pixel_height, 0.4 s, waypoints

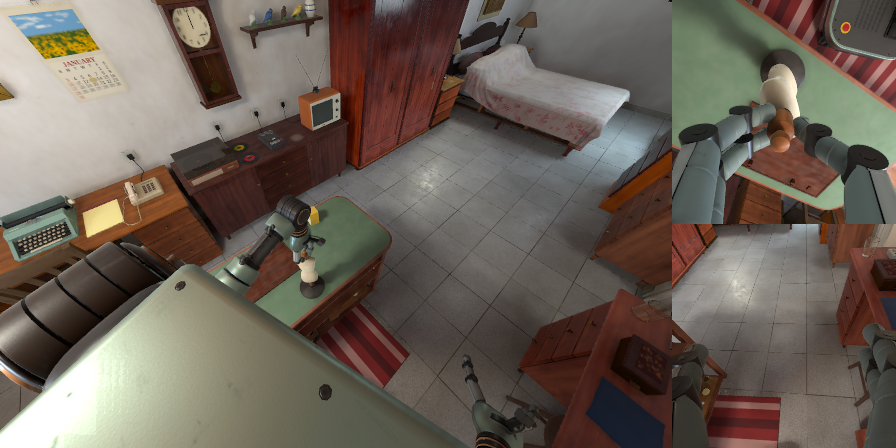R 375 663 29, 58 50 64, 73 3 -68, 126, tips 0 -75 146, 12 74 147, -12 74 147. L -121 686 403, 0 100 0, -35 0 -94, 12, tips 0 15 145, 12 -15 146, -12 -15 146. Base. Head 30 52. Camera 967, -1 78 62, 100 1 0

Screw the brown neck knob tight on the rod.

R496385304 L303254281499606500488t500489496i500509496m500509497 B500500500
